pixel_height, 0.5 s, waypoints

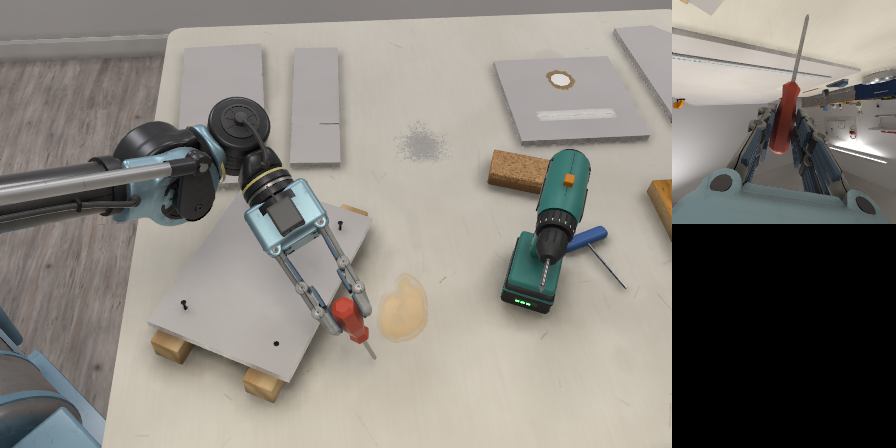R 9 662 418, 53 38 -76, 85 -29 44, 29. Camera 848, 0 77 64, 100 0 0

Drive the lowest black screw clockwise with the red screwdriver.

R339319161462494516471
